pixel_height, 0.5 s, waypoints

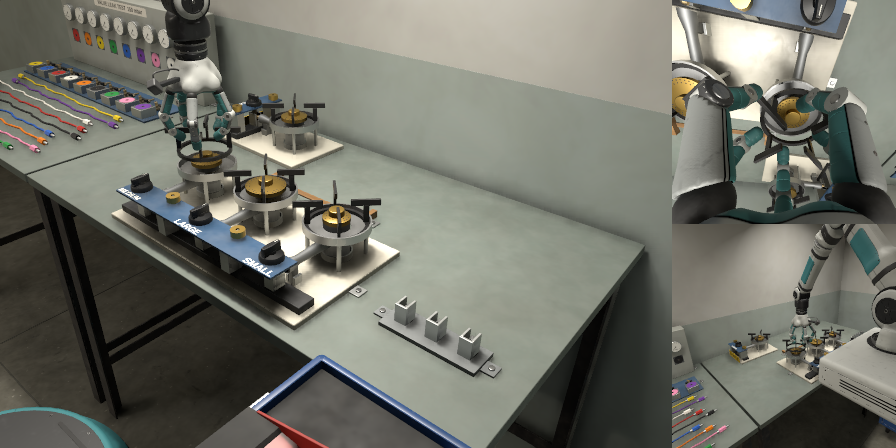R -266 440 1091, -1 100 0, -7 0 100, 81, tips 0 -52 147, 34 -11 144, 28 37 146, -28 37 146, -34 -11 144. Base. Camera 589, 0 51 86, 100 0 0

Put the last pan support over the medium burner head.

R201138136500500499485t500513498i500500500m499490498r501490498l500500500 B500500500
